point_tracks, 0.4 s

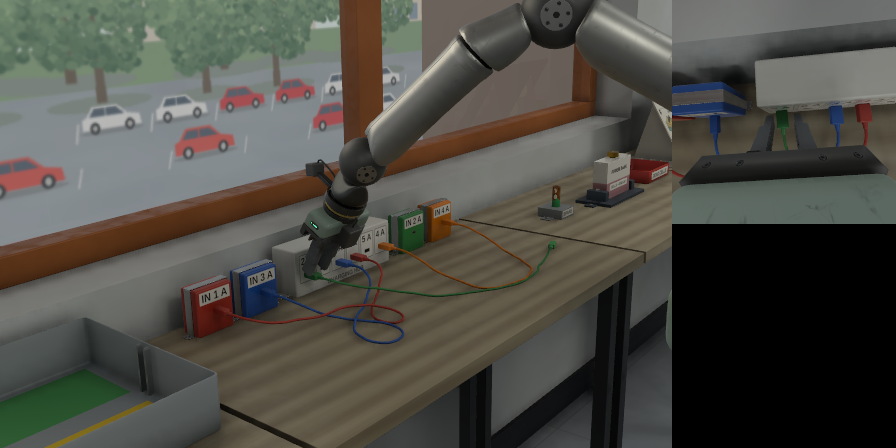R -33 70 1401, -34 76 56, 67 -22 71, 28. Base. Camera 1255, -4 -96 -27
0: (339.6, 210.6, 1.334)
1: (306.3, 267.1, 1.384)
2: (325.1, 260.0, 1.418)
base: (0.000, 0.000, 0.000)

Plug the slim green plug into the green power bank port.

0: (375.8, 190.9, 1.348)
1: (344.3, 245.8, 1.408)
2: (365.1, 240.1, 1.436)
